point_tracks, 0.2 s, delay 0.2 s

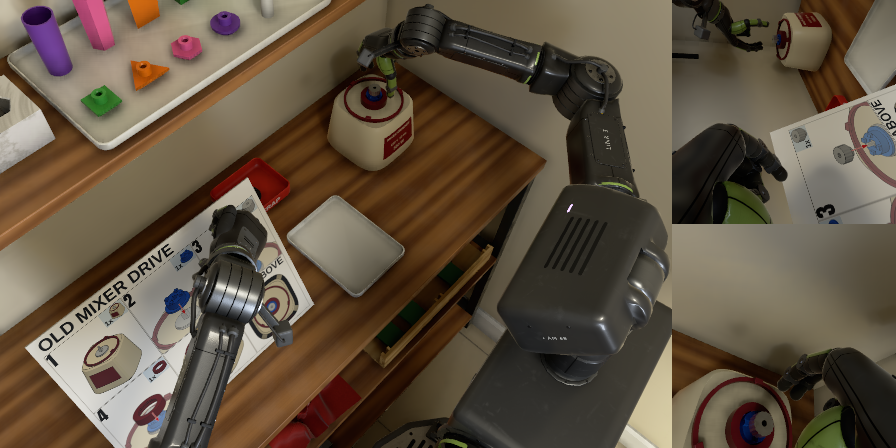R 84 -292 1321, 2 52 85, -50 -73 46, 71, tips 15 4 124, 24 89 125, 6 89 125, -10 40 65, -22 40 57. L -174 35 991, -59 9 80, -53 70 -47, 30, tips 15 -15 124, 15 -78 126, 7 -43 74, -10 -40 66, -21 -39 60. Base. Camera 1144, 1 -55 -84
0: (379.4, 30.4, 1.218)
1: (389.4, 91.3, 1.300)
2: (365.3, 62.6, 1.342)
3: (0.015, 0.004, 0.124)
4: (0.024, 0.089, 0.125)
5: (0.006, 0.089, 0.125)
6: (-0.010, 0.040, 0.065)
7: (-0.022, 0.040, 0.057)
10: (259.0, 241.2, 0.895)
11: (208.3, 258.7, 0.979)
12: (229.0, 234.4, 1.003)
13: (0.015, -0.015, 0.124)
14: (0.015, -0.078, 0.126)
15: (0.007, -0.043, 0.074)
16: (-0.010, -0.040, 0.066)
17: (-0.021, -0.039, 0.060)
base: (0.000, 0.000, 0.000)

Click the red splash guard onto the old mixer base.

0: (386.0, 50.4, 1.129)
1: (413.8, 88.3, 1.233)
2: (371.4, 69.2, 1.256)
7: (-0.022, 0.040, 0.059)
10: (259.0, 241.5, 0.894)
11: (208.3, 258.9, 0.978)
12: (229.0, 234.6, 1.002)
16: (-0.010, -0.041, 0.066)
17: (-0.021, -0.039, 0.059)
